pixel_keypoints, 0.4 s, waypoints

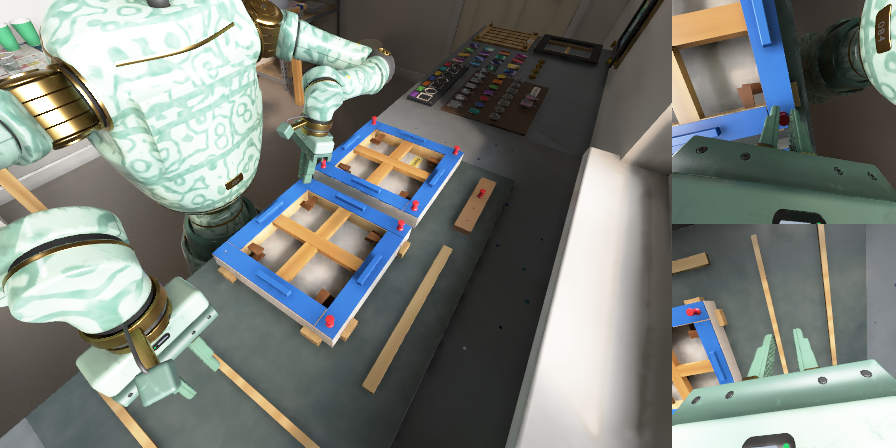R -170 185 370, 16 74 66, -56 61 -56, 27. L -77 -120 747, -24 73 64, -50 -65 56, 13. Base. Camera 562, 1 -65 -76

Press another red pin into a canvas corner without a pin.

R306646501 L478370518466431511470438521 B500500500
